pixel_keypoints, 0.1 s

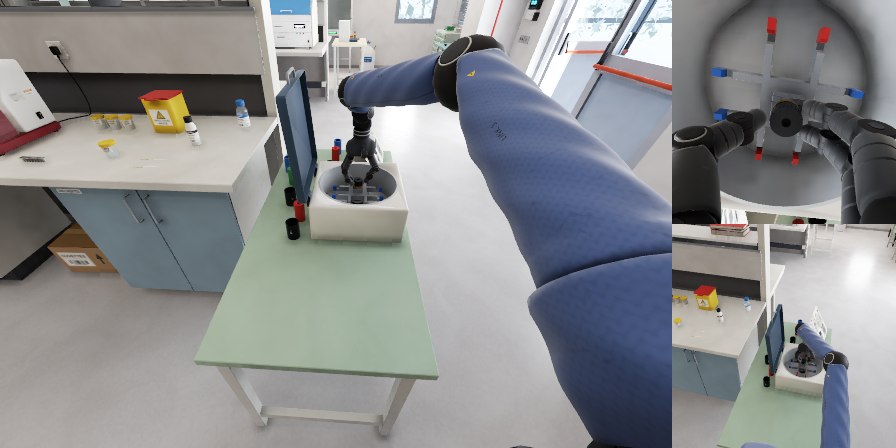R 93 -182 1076, 1 76 65, -100 2 -1, 38, tips 0 -31 176, 15 29 178, -15 29 178. Base. Head -11 40. Camera 737, 0 -76 -65

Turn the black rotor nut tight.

R523390500527429507517434493t500501500i500500500m500500500 B500500500 E501500
